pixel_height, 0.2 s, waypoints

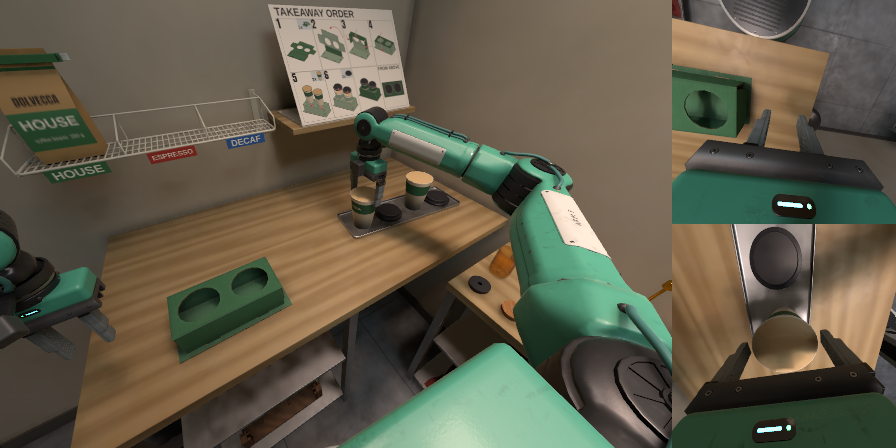R 91 394 629, 0 100 -1, 55 -1 -84, 104. L -392 383 174, 2 100 -5, -85 -1 -53, 39. Base. Camera 517, 0 63 77, 100 0 0

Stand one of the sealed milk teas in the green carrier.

R364197109500500500498 L087340134 B500500500
